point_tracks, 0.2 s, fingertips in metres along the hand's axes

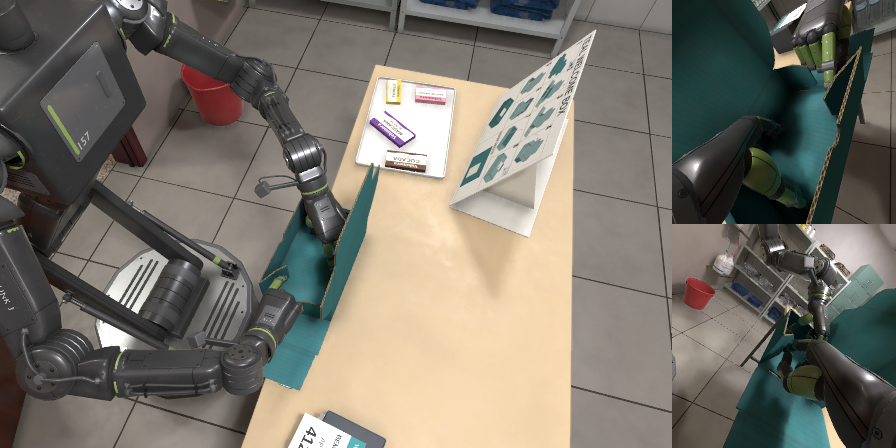R -113 178 1019, 12 22 97, 28 -94 18, 0, tips 33 78 95, 28 110 121, 5 40 64, -10 37 59, -22 38 55. L -26 53 1098, 1 57 82, -50 -71 50, 94, tips 16 8 124, 24 -101 125, 7 -101 125, -10 -40 66, -22 -39 60. Base. Camera 1759, 0 -55 -83
0: (264.6, 305.9, 0.903)
1: (278.3, 314.1, 1.017)
2: (281.3, 304.6, 1.021)
3 thumb: (0.033, 0.078, 0.095)
4 index: (0.028, 0.110, 0.121)
5 middle: (0.005, 0.040, 0.064)
6 ring: (-0.010, 0.037, 0.059)
7 little: (-0.022, 0.038, 0.055)
10: (321.4, 215.4, 0.999)
11: (311.1, 228.3, 1.126)
12: (336.2, 266.2, 1.069)
13 thumb: (0.016, 0.008, 0.124)
14 index: (0.024, -0.101, 0.125)
15 middle: (0.007, -0.101, 0.125)
16 ring: (-0.010, -0.040, 0.066)
17 little: (-0.022, -0.039, 0.060)
base: (0.000, 0.000, 0.000)

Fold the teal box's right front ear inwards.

0: (263.4, 303.5, 0.906)
1: (276.9, 311.7, 1.021)
2: (279.7, 302.3, 1.025)
4 index: (0.028, 0.111, 0.121)
6 ring: (-0.010, 0.037, 0.058)
7 little: (-0.021, 0.037, 0.055)
10: (321.0, 219.4, 1.009)
11: (309.9, 230.2, 1.136)
12: (334.3, 268.7, 1.082)
13 thumb: (0.016, 0.006, 0.124)
15 middle: (0.008, -0.104, 0.127)
17 little: (-0.021, -0.039, 0.059)
